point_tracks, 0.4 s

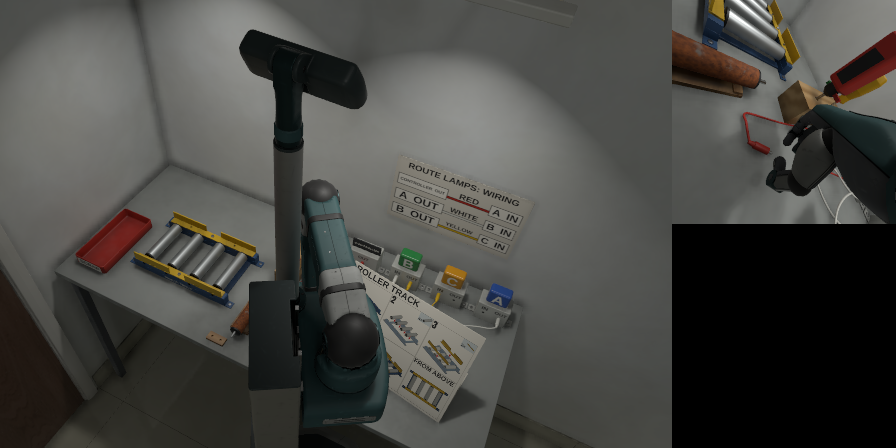R -110 267 1707, 0 66 75, -33 -71 62, 12, tips 17 27 106, 18 64 107, 7 43 74. Base. Camera 1473, 7 -67 -73
0: (298.6, 284.7, 1.617)
1: (302.1, 310.0, 1.697)
2: (299.3, 302.1, 1.717)
3: (0.017, 0.027, 0.106)
4: (0.018, 0.064, 0.107)
5: (0.007, 0.043, 0.074)
base: (0.000, 0.000, 0.000)

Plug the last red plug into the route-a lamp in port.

0: (291.2, 290.1, 1.620)
1: (295.4, 314.5, 1.702)
2: (292.2, 307.1, 1.720)
3: (0.017, 0.030, 0.106)
4: (0.018, 0.064, 0.108)
